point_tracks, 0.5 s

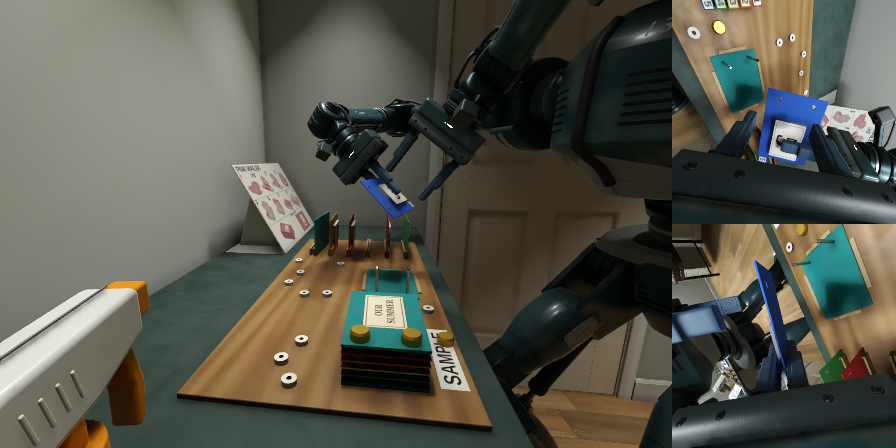R 111 -64 617, 64 74 -19, -61 64 46, 8. L 126 -78 537, -53 71 47, -69 -68 25, 67. Base. Camera 887, 0 -98 -21
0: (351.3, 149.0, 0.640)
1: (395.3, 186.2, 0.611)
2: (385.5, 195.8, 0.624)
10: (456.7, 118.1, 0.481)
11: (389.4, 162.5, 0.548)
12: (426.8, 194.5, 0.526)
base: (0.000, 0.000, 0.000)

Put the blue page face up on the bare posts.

0: (351.7, 155.8, 0.621)
1: (398.9, 191.1, 0.586)
2: (392.4, 199.0, 0.595)
10: (456.8, 117.9, 0.481)
11: (389.3, 162.3, 0.548)
12: (426.9, 194.3, 0.526)
